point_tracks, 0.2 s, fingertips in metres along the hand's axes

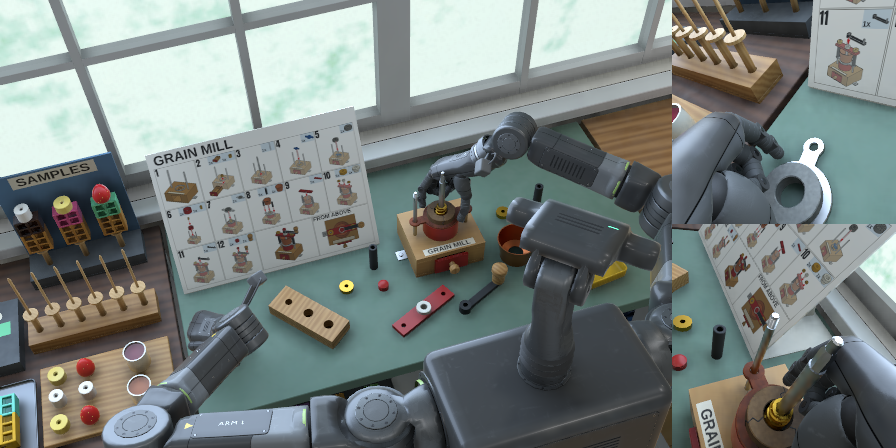R 210 -30 1660, -8 81 57, -87 -34 35, 45, tips 15 6 125, 15 88 126, 6 44 74, -10 40 66, -21 39 60. L -218 217 1621, 17 39 91, 93 25 -28, 50, tips 15 -2 124, 15 -92 125, 6 -43 74, -10 -41 66, -21 -40 59. Base. Camera 1387, -7 -64 -77
0: (450.9, 155.6, 1.591)
1: (456.1, 213.2, 1.649)
2: (426.0, 202.3, 1.672)
3 thumb: (0.015, 0.006, 0.125)
4 index: (0.015, 0.088, 0.126)
5 middle: (0.006, 0.044, 0.074)
6 ring: (-0.010, 0.040, 0.066)
7 little: (-0.021, 0.039, 0.060)
10: (203.1, 317.2, 1.512)
11: (238.7, 340.2, 1.611)
12: (206.4, 329.7, 1.631)
13 thumb: (0.015, -0.002, 0.124)
14 index: (0.015, -0.092, 0.125)
15 middle: (0.006, -0.043, 0.074)
16 ring: (-0.010, -0.041, 0.066)
17 little: (-0.021, -0.040, 0.059)
base: (0.000, 0.000, 0.000)

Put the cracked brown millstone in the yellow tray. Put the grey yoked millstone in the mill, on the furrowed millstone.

0: (450.2, 155.7, 1.593)
1: (454.5, 212.9, 1.651)
2: (426.4, 202.8, 1.672)
3 thumb: (0.015, 0.009, 0.125)
4 index: (0.015, 0.084, 0.126)
5 middle: (0.006, 0.044, 0.075)
6 ring: (-0.010, 0.040, 0.067)
10: (203.2, 317.3, 1.513)
11: (236.8, 339.6, 1.613)
12: (208.3, 330.3, 1.630)
13 thumb: (0.015, -0.008, 0.124)
14 index: (0.015, -0.087, 0.125)
16 ring: (-0.010, -0.040, 0.065)
